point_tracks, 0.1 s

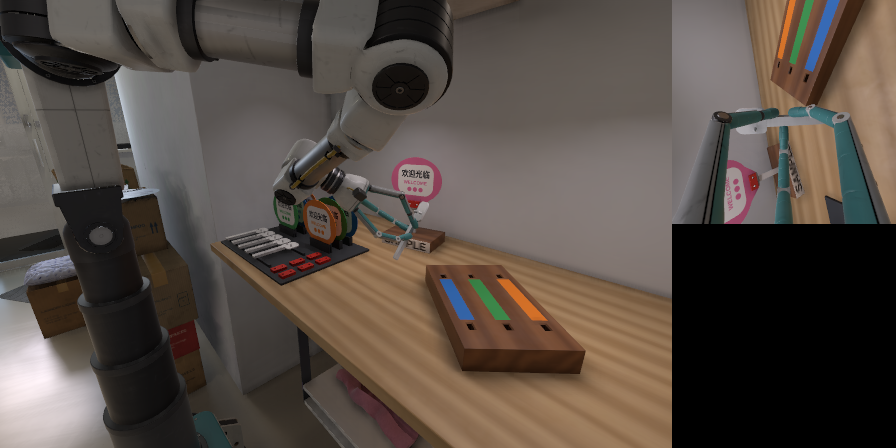R 174 13 736, 83 50 23, -54 65 53, 20, tips 0 -15 199, 13 7 199, -16 9 200. Base. Camera 1209, -4 -95 -31
0: (367.6, 202.4, 0.708)
1: (414.0, 223.2, 0.725)
2: (402.8, 233.9, 0.746)
3: (0.000, -0.015, 0.199)
4: (0.013, 0.007, 0.199)
5: (-0.016, 0.009, 0.200)
base: (0.000, 0.000, 0.000)

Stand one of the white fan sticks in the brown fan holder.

0: (399.8, 210.9, 0.689)
1: (452.7, 221.7, 0.693)
2: (443.5, 232.9, 0.717)
3: (0.000, -0.016, 0.199)
4: (0.013, 0.008, 0.199)
5: (-0.014, 0.007, 0.199)
